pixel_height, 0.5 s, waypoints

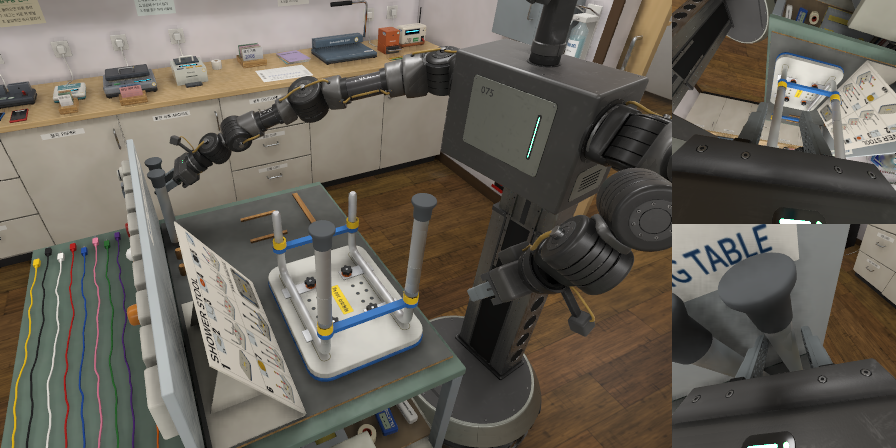R -534 705 1103, -84 50 -22, -25 0 97, 48. L 247 517 497, -24 82 52, -91 0 -41, 45. Base. Camera 876, 0 61 79, 100 1 0

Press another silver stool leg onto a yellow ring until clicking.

R158187171500501500460 L488288359 B500500500
